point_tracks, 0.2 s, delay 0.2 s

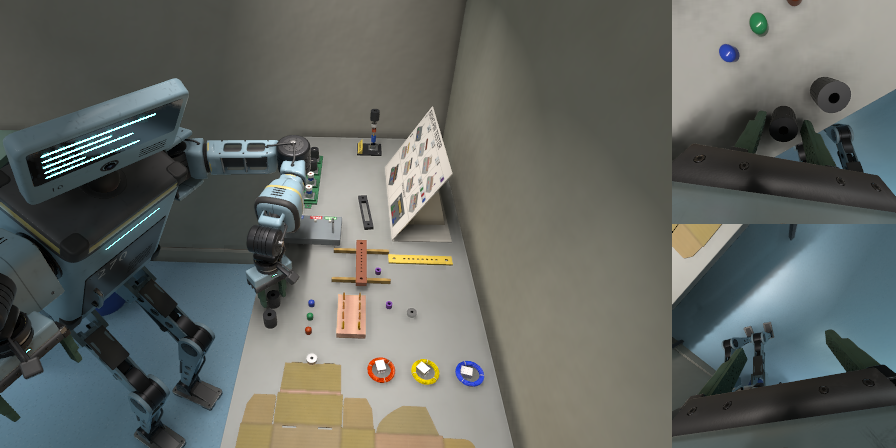R -494 269 771, 0 76 65, -45 58 -68, 110. L -170 199 1234, 0 76 65, -79 40 -47, 49. Base. Camera 983, 0 -76 -65
0: (10.3, 340.1, 0.693)
1: (75.6, 352.3, 0.815)
2: (7.4, 415.3, 0.727)
10: (267.8, 265.2, 1.157)
11: (261.2, 302.4, 1.218)
12: (282.9, 290.2, 1.251)
base: (0.000, 0.000, 0.000)

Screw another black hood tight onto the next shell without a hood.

0: (10.3, 340.2, 0.693)
1: (75.6, 352.4, 0.815)
2: (7.3, 415.3, 0.727)
10: (267.7, 265.1, 1.156)
11: (264.1, 300.7, 1.222)
12: (280.2, 291.7, 1.246)
